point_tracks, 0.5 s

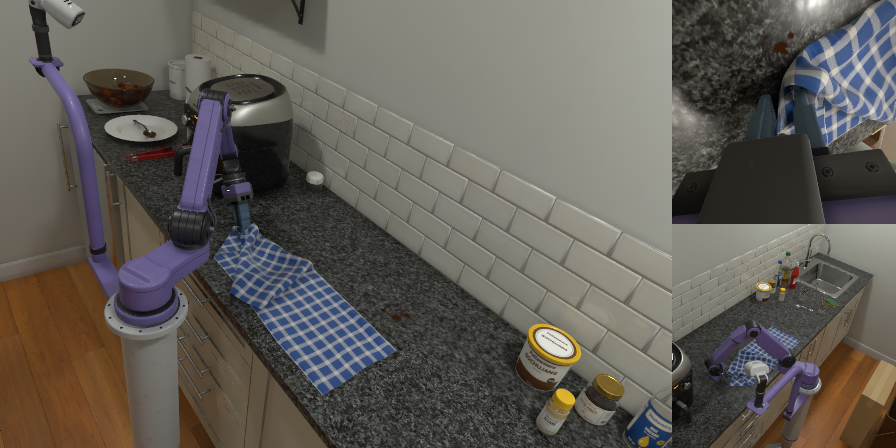R -276 1 1386, 17 97 16, 62 2 -79, 22. Camera 809, 16 -83 -53
0: (234.1, 183.7, 1.367)
1: (239.2, 223.3, 1.403)
2: (245.7, 223.6, 1.370)

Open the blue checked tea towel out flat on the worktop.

0: (231.5, 170.7, 1.361)
1: (236.7, 210.8, 1.397)
2: (243.1, 210.9, 1.364)
